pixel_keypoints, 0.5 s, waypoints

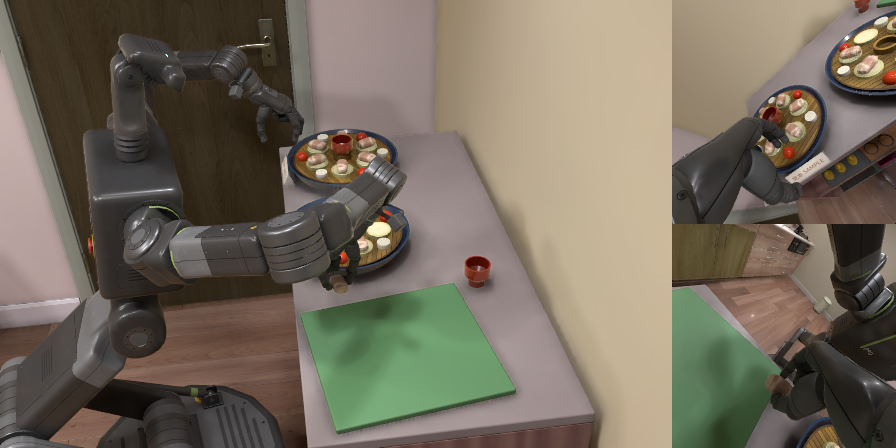R 4 112 1508, 4 81 58, -92 25 -29, 13, tips 15 27 125, 15 66 125, 6 43 71, -10 40 63, -21 40 56. L -142 -220 1949, 5 81 58, -100 7 -2, 62, tips 15 -8 124, 24 -85 126, 6 -86 126, -10 -40 66, -22 -39 60. Base. Camera 1063, -5 -81 -58

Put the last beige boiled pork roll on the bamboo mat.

R521447571526516569521523567t500503499i500498499m500500500r500500500l500500500 L439304501426370500461367501t500501500i500500500m500500500r500500500l500500500 B500500500
